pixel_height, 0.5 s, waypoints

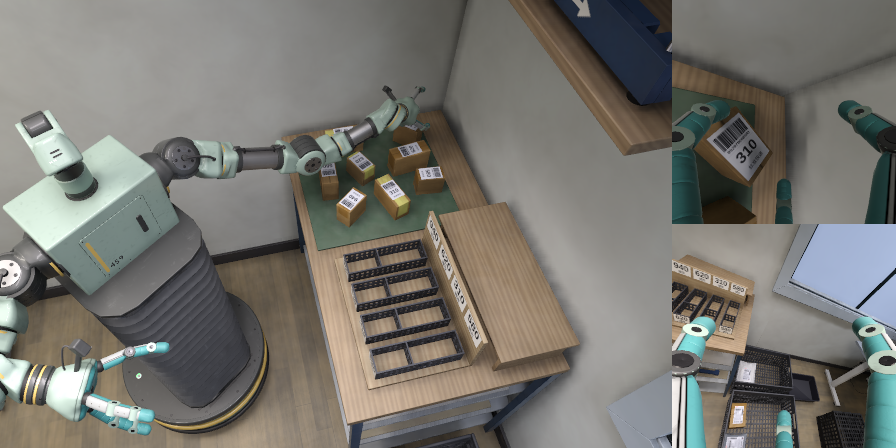R -312 833 219, 94 35 -2, -4 5 -100, 142, tips 0 -82 147, 71 41 147, -71 41 147. L 257 1163 1246, 44 56 70, 30 -83 47, 119, tips 0 68 146, 59 -34 147, -58 -34 147. Base. Camera 1317, -1 83 56, 100 1 0

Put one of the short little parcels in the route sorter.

R149396483500500500500 L411114125500499500491t500496500i497502499m503502499 B500500500
